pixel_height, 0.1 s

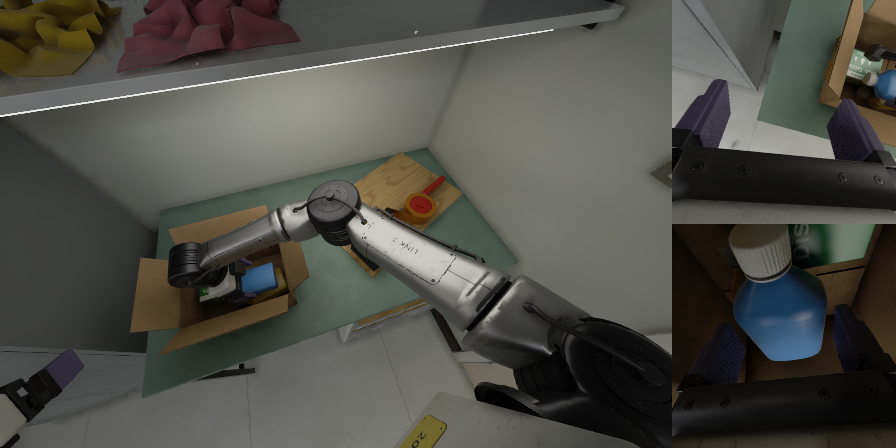R -248 603 191, 33 94 11, -32 0 95, 85. L -465 414 -25, -30 74 60, 90 0 45, 94. Base. Camera 697, 0 85 53, 100 0 0

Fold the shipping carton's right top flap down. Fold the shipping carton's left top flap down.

R239273142499501503460 L027381283 B500500500
